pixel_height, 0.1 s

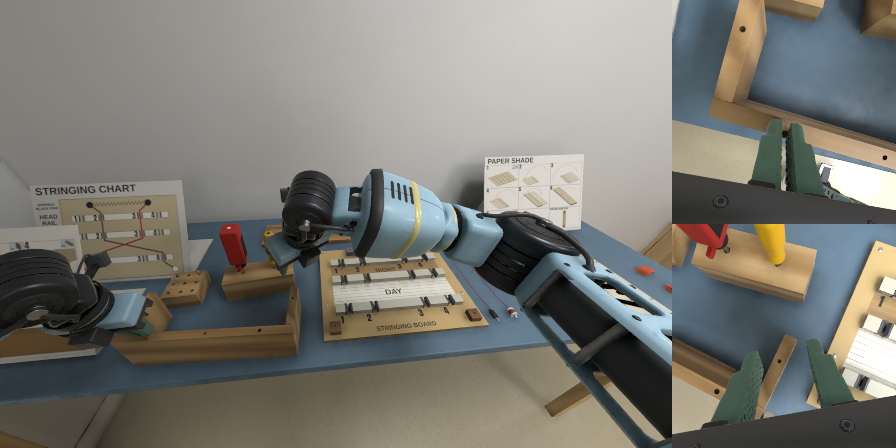R -94 349 351, -27 91 32, 76 0 65, 40. L -377 416 239, -4 96 29, 99 0 14, 6. Base. Camera 546, 0 57 82, 100 0 0

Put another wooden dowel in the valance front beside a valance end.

R292262197 L141330127500500500494 B500500500
